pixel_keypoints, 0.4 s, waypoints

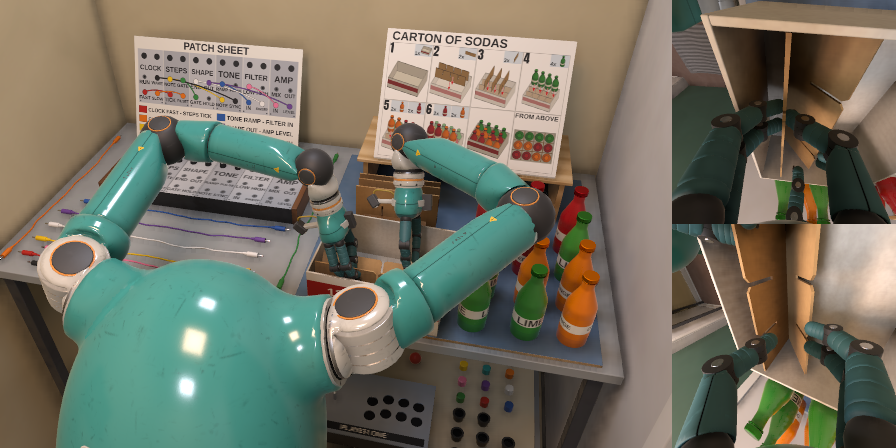R 143 71 1233, 0 99 17, 25 -16 95, 28, tips 0 -16 145, 12 30 147, -12 30 147. L 31 93 1234, 31 83 46, 29 -54 79, 0, tips 0 7 143, 12 -7 145, -12 -6 146. Base. Camera 955, -2 -78 -63

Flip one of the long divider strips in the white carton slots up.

R571463501568555503572549498t500500500i500485500m500500500 L497500506516570506513579506t500477487i500517492m500519491
